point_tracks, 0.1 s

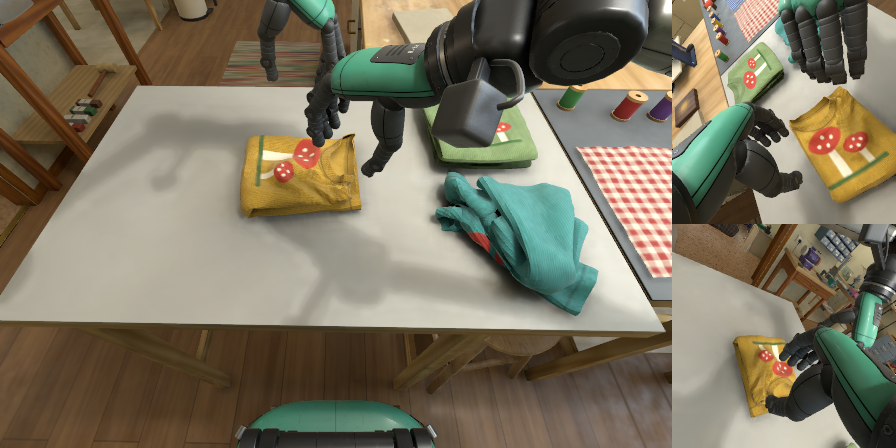R 11 -83 349, -19 45 87, -81 -58 12, 50, tips 15 14 125, 21 79 125, 4 79 125, -12 80 122, -28 82 109. L -54 -203 428, -21 54 82, -98 -13 -16, 50, tips 15 -15 124, 21 -79 125, 4 -79 125, -12 -80 121, -28 -82 109. Base. Head 0 46. Camera 1241, 0 -56 -83
0: (377.5, 48.4, 0.244)
1: (369.9, 166.3, 0.344)
2: (319.5, 132.2, 0.353)
3: (0.015, 0.014, 0.125)
4: (0.021, 0.079, 0.125)
5: (0.004, 0.079, 0.125)
6: (-0.012, 0.080, 0.122)
7: (-0.028, 0.082, 0.109)
10: (307.5, -28.8, 0.330)
11: (270.4, 70.4, 0.422)
12: (320.8, 80.8, 0.434)
13: (0.015, -0.015, 0.124)
14: (0.021, -0.079, 0.125)
15: (0.004, -0.079, 0.125)
16: (-0.012, -0.080, 0.121)
17: (-0.028, -0.082, 0.109)
base: (0.000, 0.000, 0.000)
head: (-0.001, 0.801)

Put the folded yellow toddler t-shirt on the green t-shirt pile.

0: (360.5, 42.3, 0.236)
1: (361.7, 166.9, 0.334)
2: (314.9, 129.1, 0.349)
7: (-0.028, 0.081, 0.109)
10: (269.4, -32.9, 0.328)
11: (248.4, 71.3, 0.424)
12: (299.7, 77.6, 0.430)
13: (0.015, -0.014, 0.124)
15: (0.004, -0.080, 0.125)
